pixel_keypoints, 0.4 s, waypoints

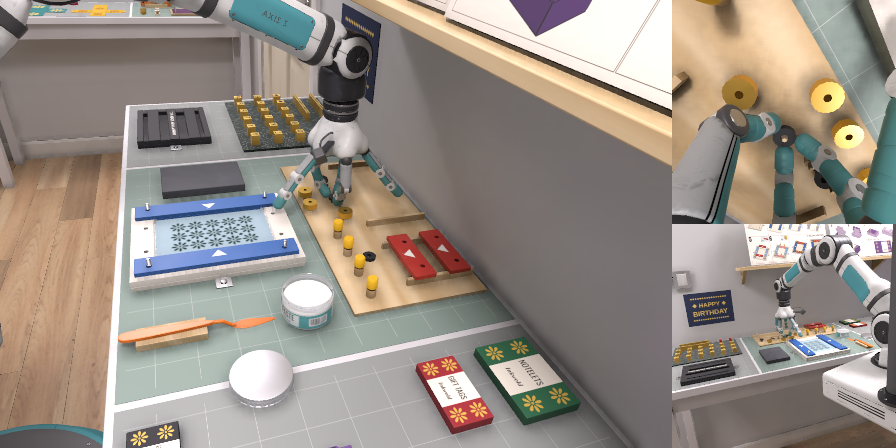R -3 -56 898, -6 84 55, -31 -54 79, 20, tips 0 -17 146, 113 -37 129, 11 15 147, -11 15 147, -109 -36 132. Base. Camera 462, 6 -84 -55

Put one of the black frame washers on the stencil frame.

R502362500499457508495450492t500507497i496501504m496495497r504495497l500500500
